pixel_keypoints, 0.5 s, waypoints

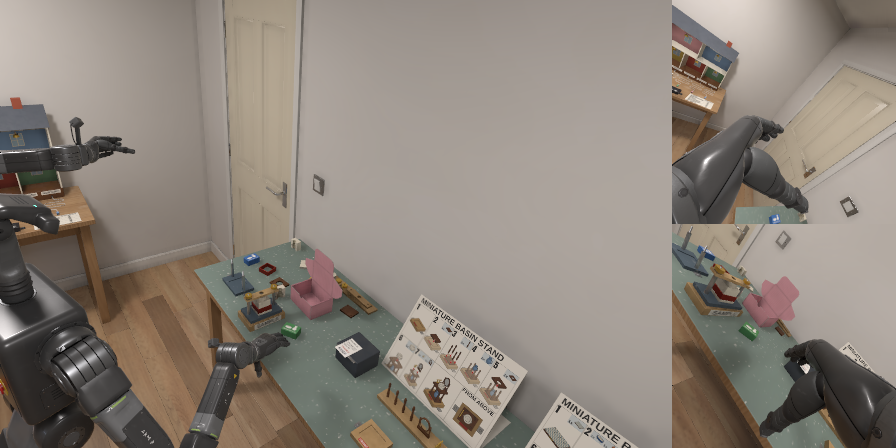R -213 426 1323, 17 73 67, 44 -66 61, 96, tips 15 -12 123, 21 106 124, 4 106 125, -13 107 122, -28 104 102. L -711 -262 1391, 68 -8 73, 69 41 -60, 96, tips 15 12 123, 21 -106 124, 4 -106 125, -13 -107 122, -28 -104 102. Base. Camera 1167, 8 -88 -47

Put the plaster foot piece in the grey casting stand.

R422667500t500500500i500500500m500500500r500500500l500500500 L251401533293395500291404522
